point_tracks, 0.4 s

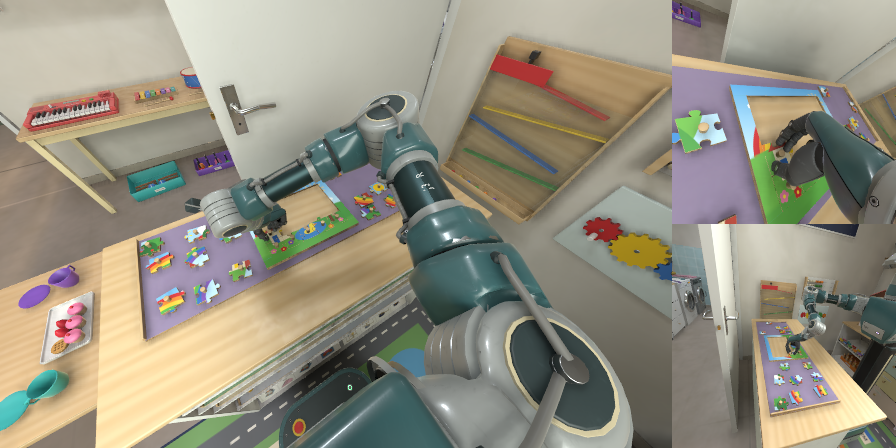R -187 22 626, -1 63 78, 26 -75 61, 22, tips 15 29 125, 24 67 126, 6 64 126, -10 40 64, -21 40 57. Base. Camera 540, 0 -62 -78
0: (256.8, 200.6, 0.533)
1: (264.7, 236.7, 0.614)
2: (271.4, 225.2, 0.639)
3: (0.015, 0.029, 0.125)
4: (0.024, 0.067, 0.126)
5: (0.006, 0.064, 0.126)
6: (-0.010, 0.040, 0.064)
7: (-0.021, 0.040, 0.057)
base: (0.000, 0.000, 0.000)

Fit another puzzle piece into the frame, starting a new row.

0: (252.4, 196.0, 0.516)
1: (262.0, 233.7, 0.597)
2: (268.8, 222.3, 0.621)
4: (0.023, 0.065, 0.126)
6: (-0.010, 0.040, 0.066)
7: (-0.021, 0.039, 0.059)
